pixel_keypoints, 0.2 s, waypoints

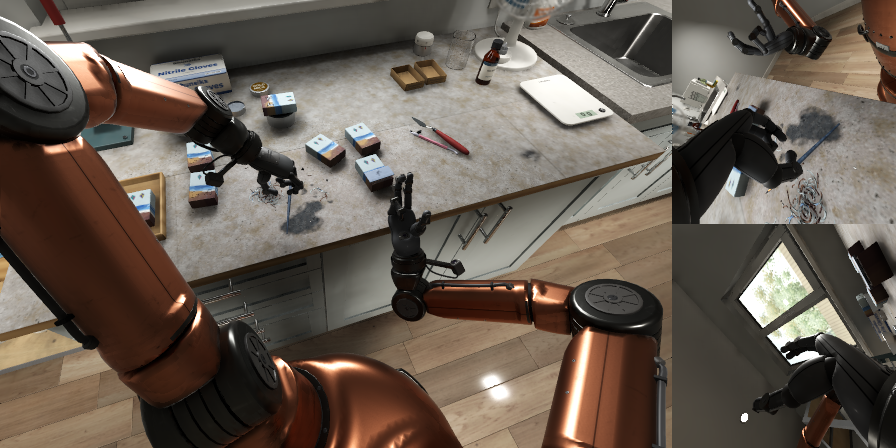R 135 -46 532, 0 -57 -82, -28 -79 55, 71, tips 12 -2 105, 20 81 105, 5 81 106, -9 33 55. L -113 -63 669, 0 58 82, -100 3 -3, 8, tips 14 -24 91, 15 -54 92, 5 -36 62, -8 -34 55. Camera 568, 0 -57 -82

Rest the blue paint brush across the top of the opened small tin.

R566515500590489500567430500t500500500i500500500m500500500r500501498 L441414549444472542454472542t501500500i500500500m500499500r500499499
